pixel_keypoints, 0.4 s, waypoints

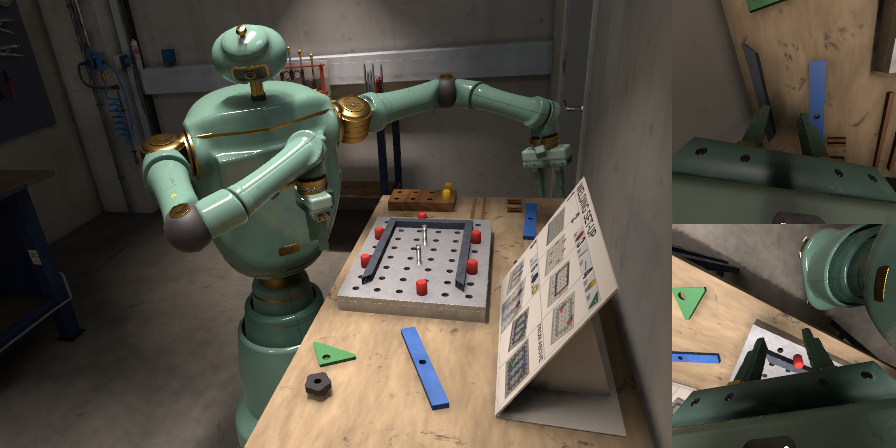R -39 35 1177, 11 90 42, -40 -35 85, 50. L 568 -85 1373, 25 92 29, -73 -2 68, 40. Base. Camera 674, -10 -90 -42

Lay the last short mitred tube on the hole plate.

R475448500488530500476513500 L722397518718462515742454527 B500500500
